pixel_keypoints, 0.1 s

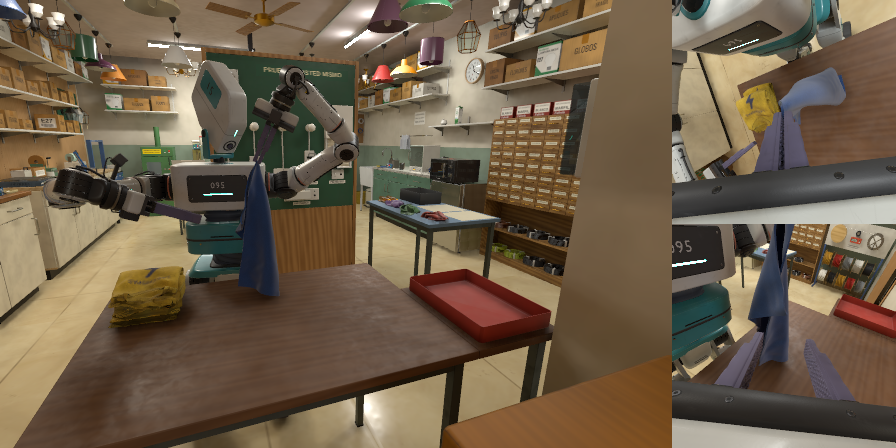R -392 -20 896, 65 24 72, 70 16 -69, 59. L -240 -202 1027, -44 85 28, 89 38 25, 3. Base. Camera 1306, 0 -97 -24

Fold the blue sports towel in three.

L437347500426405501417398499 B500500500
